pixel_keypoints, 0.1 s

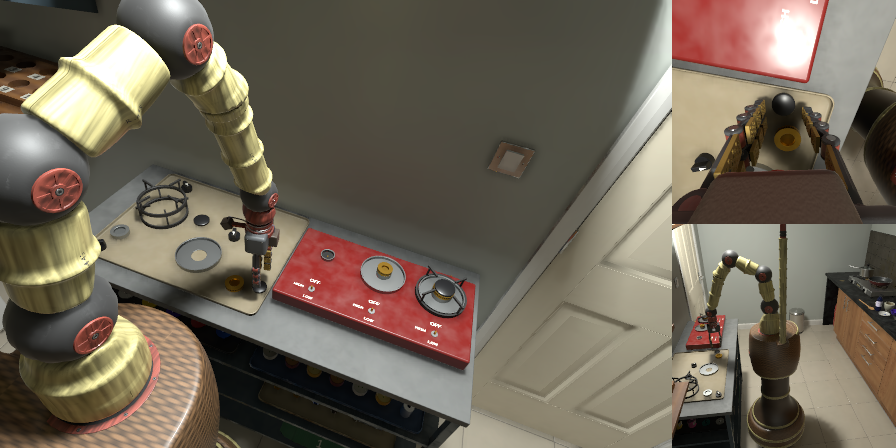R -206 131 1042, -13 72 68, -10 68 -73, 51. Base. Camera 912, 14 -72 -68

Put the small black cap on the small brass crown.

R423529507426559506420589507 B500500500
